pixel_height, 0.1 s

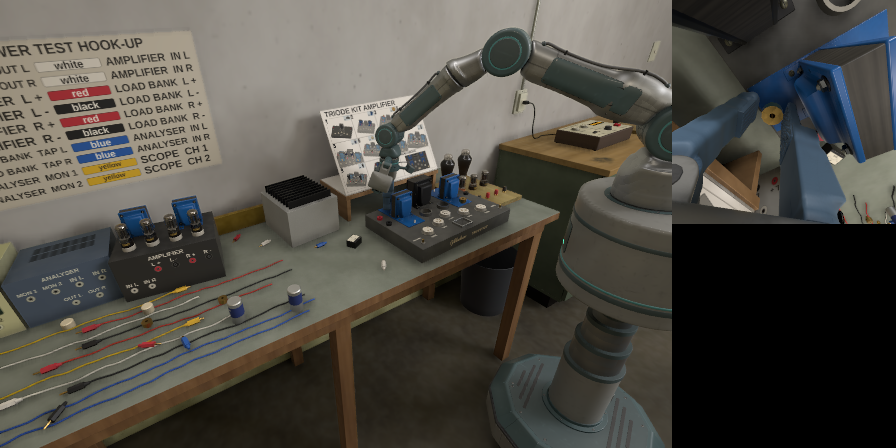R 148 532 1067, -3 100 -6, -22 -7 -97, 32. Base. Camera 589, -3 49 87, 100 7 0

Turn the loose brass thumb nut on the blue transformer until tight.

R389205056501446499500 B500500500
